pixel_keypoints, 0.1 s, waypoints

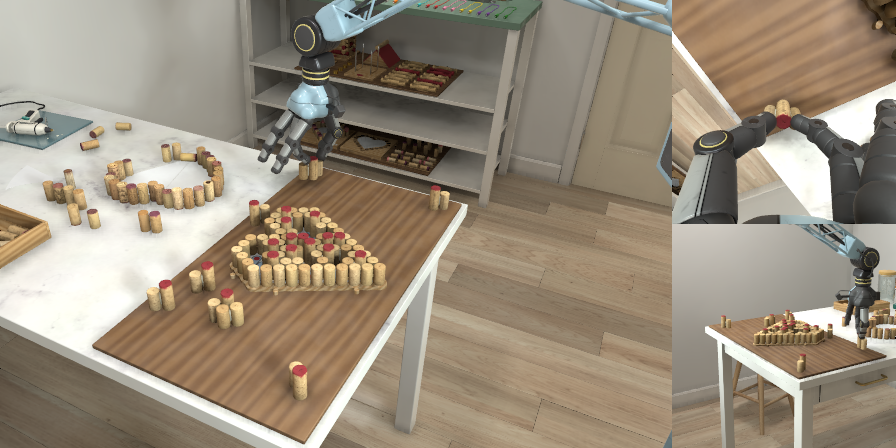R -53 -164 1420, -5 84 53, -83 26 -49, 17, tips 0 -22 176, 30 114 166, 0 19 178, -30 115 164. Camera 722, 2 -84 -54

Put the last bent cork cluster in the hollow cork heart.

R477300478479373477471376481t500506498i500492505m500491497r500492505
